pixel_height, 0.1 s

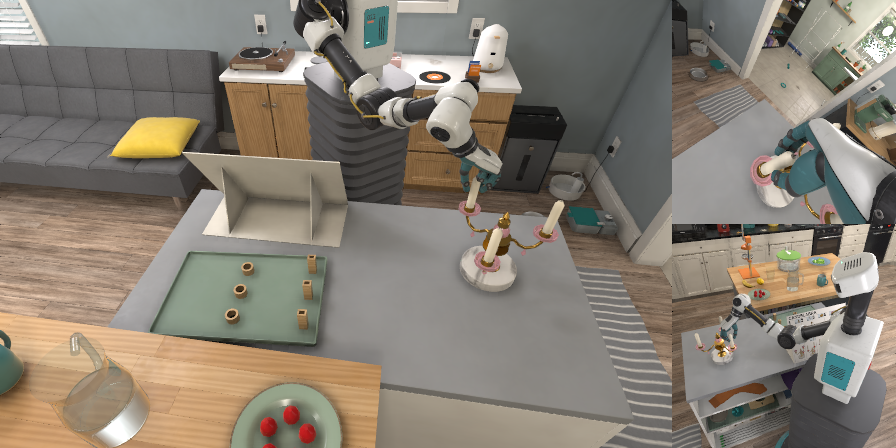R 329 585 764, 1 100 3, 100 -1 6, 20, tips 15 28 125, 25 63 126, 7 64 125, -10 43 56, -22 42 51. Base. Camera 798, -2 68 74, 100 3 0

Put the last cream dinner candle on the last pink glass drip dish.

R474185214500500500516t500492500i499510500m500507500r500498506l501498505 B500500500
